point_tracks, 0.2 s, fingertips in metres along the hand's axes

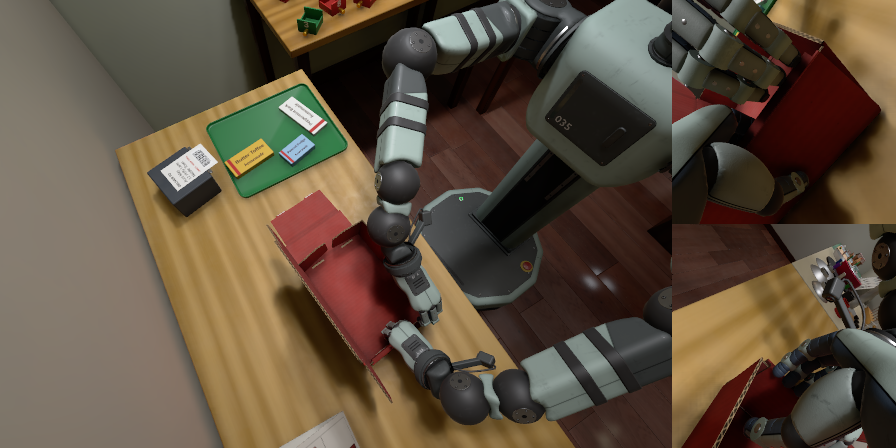R 165 151 664, 10 48 87, 53 71 -46, 40, tips 13 13 105, 18 65 105, 4 65 105, -10 66 102. L 135 233 693, -5 34 94, 58 78 -25, 4, tips 13 -33 103, 18 -49 104, 3 -49 103, -10 -50 102. Base. Camera 759, -3 -39 -92
0: (427.9, 279.2, 0.560)
1: (409.6, 287.9, 0.678)
2: (429.3, 312.7, 0.651)
3 thumb: (0.013, 0.013, 0.105)
4 index: (0.018, 0.065, 0.105)
5 middle: (0.004, 0.065, 0.105)
6 ring: (-0.010, 0.066, 0.102)
10: (417.5, 335.9, 0.580)
11: (404.7, 342.5, 0.690)
12: (397.4, 332.4, 0.696)
13 thumb: (0.013, -0.033, 0.103)
14 index: (0.018, -0.049, 0.104)
15 middle: (0.003, -0.049, 0.103)
16 ring: (-0.010, -0.050, 0.102)
base: (0.000, 0.000, 0.000)

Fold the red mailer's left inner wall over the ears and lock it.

0: (426.9, 281.9, 0.570)
1: (408.4, 288.6, 0.689)
2: (428.0, 313.7, 0.663)
3 thumb: (0.013, 0.013, 0.104)
4 index: (0.018, 0.068, 0.105)
5 middle: (0.004, 0.066, 0.105)
6 ring: (-0.010, 0.067, 0.102)
10: (416.4, 335.4, 0.588)
11: (404.0, 340.8, 0.699)
12: (397.9, 332.5, 0.704)
13 thumb: (0.014, -0.049, 0.096)
14 index: (0.017, -0.039, 0.100)
15 middle: (0.004, -0.044, 0.101)
16 ring: (-0.010, -0.049, 0.101)
